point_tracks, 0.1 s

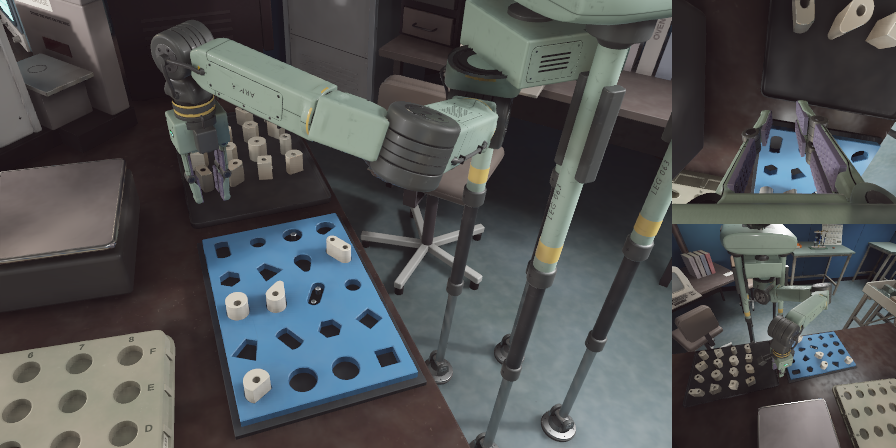R -216 -61 971, 0 77 64, 88 -31 36, 30. Base. Camera 659, 0 -77 -64
0: (197.3, 125.9, 0.894)
1: (194.3, 191.7, 0.962)
2: (222.6, 183.3, 0.980)
base: (0.000, 0.000, 0.000)

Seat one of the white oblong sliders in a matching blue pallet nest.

0: (192.2, 109.0, 0.936)
1: (189.9, 173.5, 1.003)
2: (216.6, 165.2, 1.023)
